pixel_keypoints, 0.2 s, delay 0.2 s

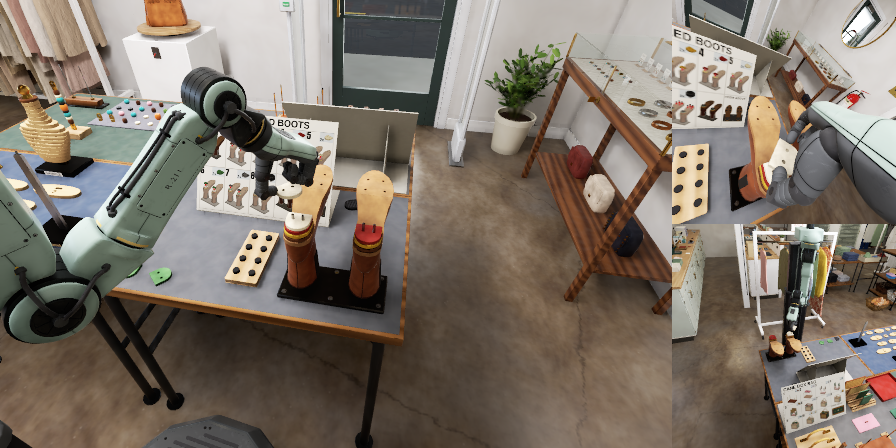R -97 -68 736, -5 73 68, 78 -40 48, 28, tips 22 24 129, 22 89 131, 8 54 76, -13 51 68. Base. Camera 714, 1 -76 -65

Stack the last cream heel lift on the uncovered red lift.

R478378483471458497486453479t500508498i501491497m500500501r500500501 B500500500
